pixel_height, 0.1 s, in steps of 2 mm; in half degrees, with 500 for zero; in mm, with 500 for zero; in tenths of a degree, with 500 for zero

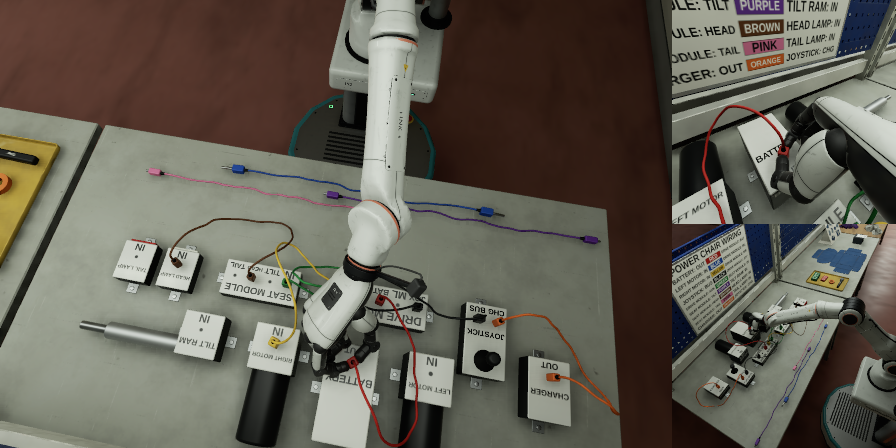R 41 820 48, 27 83 -50, -87 -1 -50, 3, tips 25 49 154, 26 82 156, 9 64 89, -15 61 79, -31 59 72. Base. Camera 1790, 1 93 37, 100 -1 0

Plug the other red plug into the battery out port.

R352364477501500500497t502517493i503483491m500500500r500500500l501500500 B500500500
